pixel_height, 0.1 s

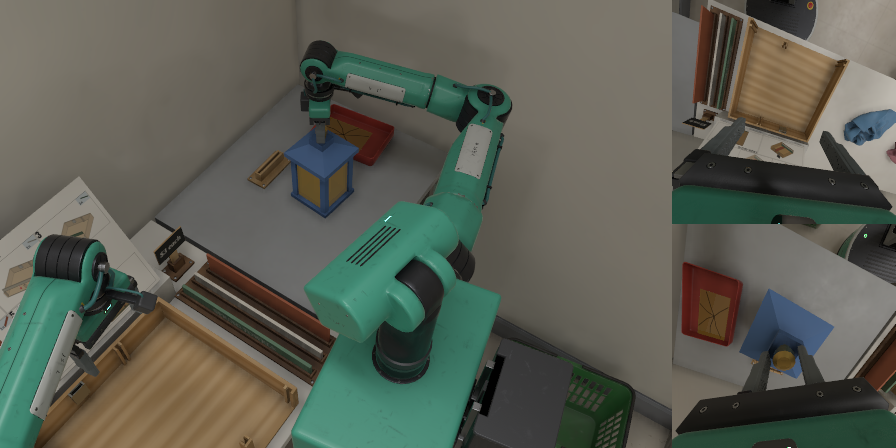R -30 1079 1110, 1 100 1, -1 1 -100, 40. L -347 903 464, 0 100 0, -41 0 -91, 110. Base. Camera 1316, 0 79 61, 100 -1 0

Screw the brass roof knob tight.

R320130237500487500500 L113336414500500500500 B500500500
